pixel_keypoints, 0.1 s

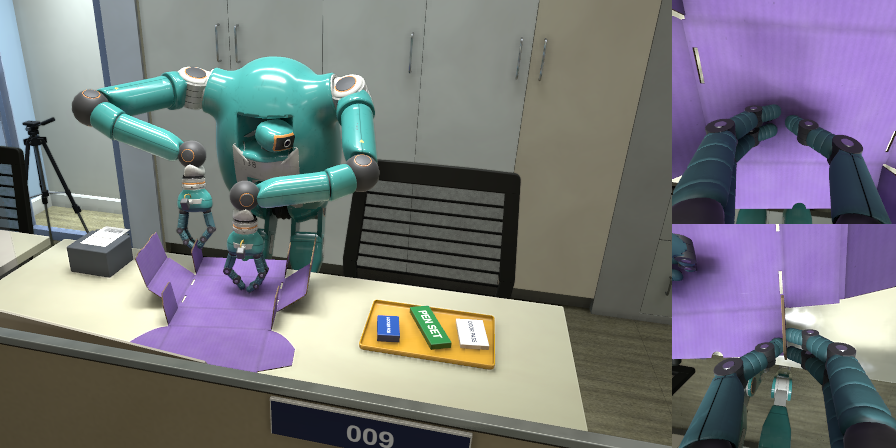R -367 51 1562, 2 98 18, -100 1 6, 0, tips 0 -7 145, 12 8 146, -12 8 146. L -226 154 1477, -4 94 34, -100 -6 4, 6, tips 0 10 142, 12 -11 144, -12 -14 143. Base. Camera 762, 2 -91 -41

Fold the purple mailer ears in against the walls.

R356463478364527489357527489t500517491i500488495m500487494 L409528504403593503417595503t500506503i500495502m500498504 B500500500
